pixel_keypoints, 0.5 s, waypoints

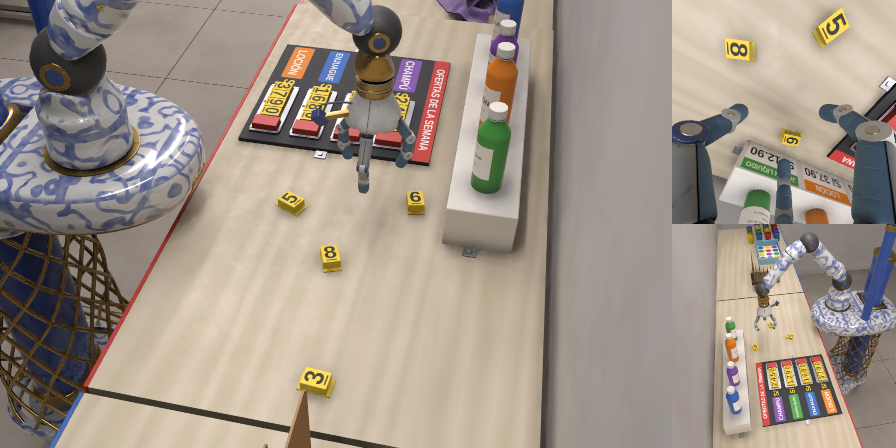R 59 -99 1305, -1 73 68, 24 -66 71, 90, tips 0 -53 147, 45 26 147, -46 26 147. Base. Camera 945, 0 -73 -68

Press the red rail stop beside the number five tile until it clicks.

done
